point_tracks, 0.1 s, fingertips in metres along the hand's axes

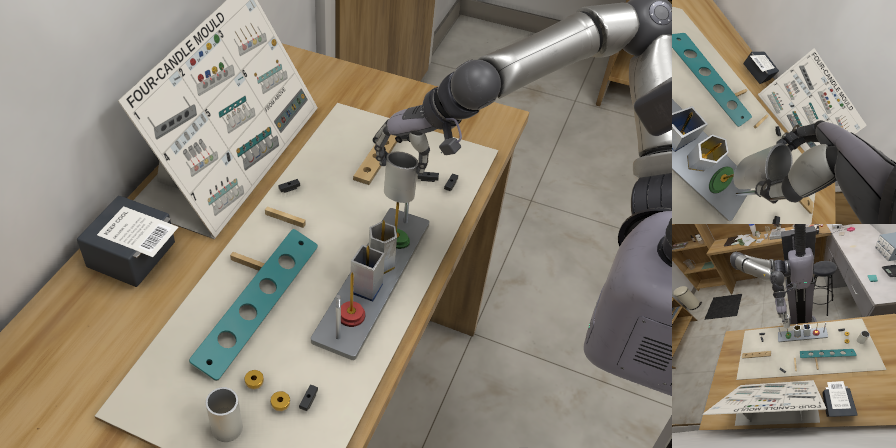R 106 -99 1283, 0 69 72, -90 -31 29, 48, tips 13 7 105, 20 67 105, 6 68 105, -8 36 46. Base. Camera 1063, 0 -69 -72
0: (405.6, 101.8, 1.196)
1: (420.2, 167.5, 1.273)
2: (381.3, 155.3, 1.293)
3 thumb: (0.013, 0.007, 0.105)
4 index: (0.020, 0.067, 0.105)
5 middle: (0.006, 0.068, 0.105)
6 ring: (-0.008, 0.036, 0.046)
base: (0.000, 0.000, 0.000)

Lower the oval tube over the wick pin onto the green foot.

0: (405.3, 105.7, 1.202)
1: (415.6, 169.6, 1.281)
2: (385.2, 160.2, 1.296)
3 thumb: (0.013, 0.020, 0.104)
4 index: (0.020, 0.061, 0.105)
5 middle: (0.006, 0.061, 0.104)
